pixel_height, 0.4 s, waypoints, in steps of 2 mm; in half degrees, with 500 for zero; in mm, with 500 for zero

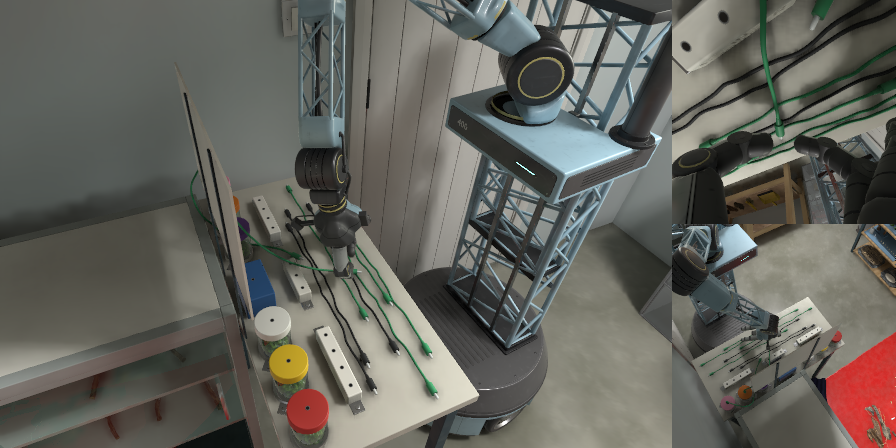R 44 786 745, 23 97 4, 13 -7 99, 23, tips 0 -25 157, 30 124 157, 0 22 161, -30 125 157. Camera 1678, 1 67 74, 100 -1 0

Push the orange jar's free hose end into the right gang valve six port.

R352263441499499496501t500500500i500500500m500500500r500500500
